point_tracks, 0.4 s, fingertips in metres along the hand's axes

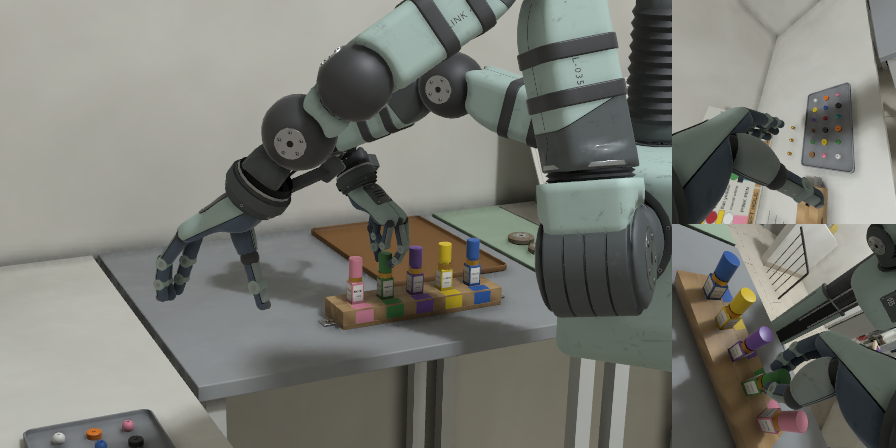R 80 52 1743, -1 96 29, 74 20 -64, 14, tips 12 25 104, 20 50 104, 5 53 106, -9 37 47. L -119 70 1127, 0 96 29, 92 11 -36, 81, tips 13 10 103, 18 -89 104, 3 -89 105, -11 -90 102. Base. Camera 1444, 0 -96 -29
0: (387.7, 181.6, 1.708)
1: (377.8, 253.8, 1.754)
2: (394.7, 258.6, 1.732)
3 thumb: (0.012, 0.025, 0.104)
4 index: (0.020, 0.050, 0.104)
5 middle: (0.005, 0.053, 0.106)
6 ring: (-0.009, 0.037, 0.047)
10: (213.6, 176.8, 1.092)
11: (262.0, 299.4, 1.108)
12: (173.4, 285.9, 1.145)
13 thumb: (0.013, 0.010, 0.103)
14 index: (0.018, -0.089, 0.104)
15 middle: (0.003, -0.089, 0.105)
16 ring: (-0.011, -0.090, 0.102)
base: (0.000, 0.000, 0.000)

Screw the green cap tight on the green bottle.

0: (387.9, 180.3, 1.708)
1: (374.6, 253.1, 1.750)
2: (397.3, 256.6, 1.736)
3 thumb: (0.012, 0.022, 0.104)
4 index: (0.020, 0.052, 0.104)
5 middle: (0.005, 0.056, 0.106)
6 ring: (-0.009, 0.036, 0.047)
10: (213.7, 176.8, 1.092)
11: (262.0, 299.3, 1.109)
12: (173.4, 285.8, 1.145)
